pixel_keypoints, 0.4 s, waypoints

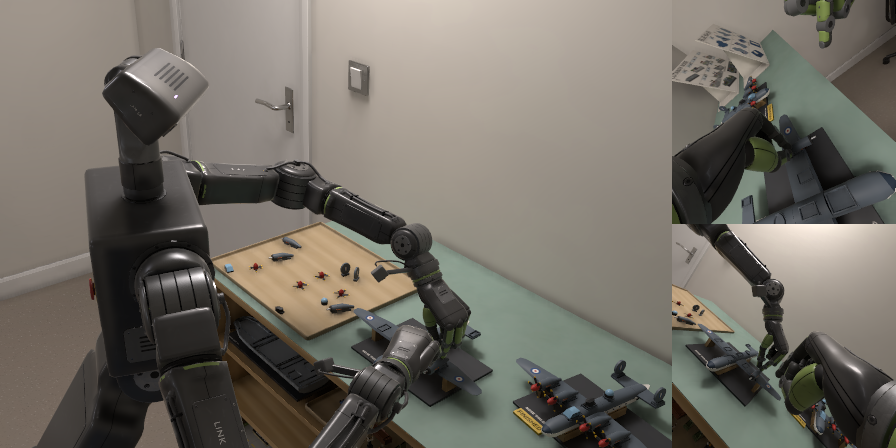R 135 239 1332, 28 42 86, 36 -88 31, 0, tips 21 44 80, 18 48 124, 6 44 74, -10 40 66, -22 38 59. L 205 249 1485, 2 90 43, -63 -32 70, 0, tips 14 -42 124, 17 -53 126, 7 -44 68, -10 -40 60, -21 -40 54. Base. Camera 969, 1 -89 -45

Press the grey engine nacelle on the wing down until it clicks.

Rt500500500i499500500m500500501r500500500l500500500 L605613503t501495499i500504499m500500500r500499500l500499501 B500500500
